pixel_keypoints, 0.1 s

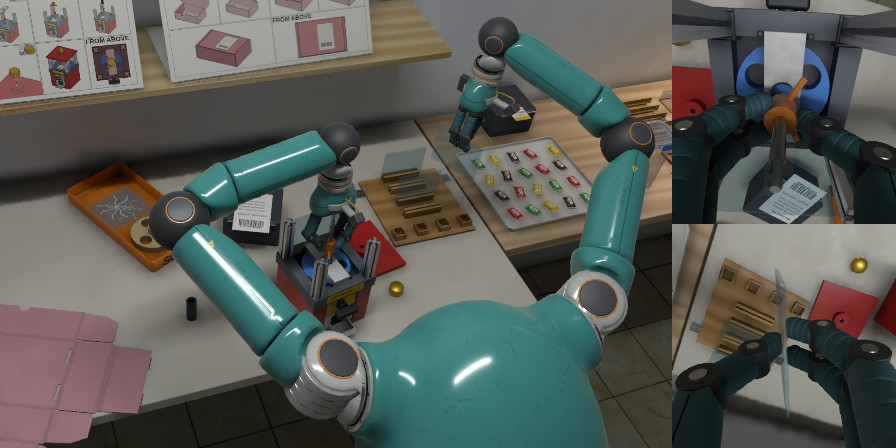R 255 -165 1660, -16 73 66, -60 46 -65, 0, tips 0 -8 145, 12 7 146, -12 7 146. L -15 32 1560, -9 71 70, -84 33 -44, 13, tips 0 15 145, 12 -16 147, -12 -14 146. Base. Camera 1318, 12 -70 -70

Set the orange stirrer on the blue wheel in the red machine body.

R643300500t500515493i500489495m500486493 L494463508486536509494530506t500490496i500510496m500507497 B500500500
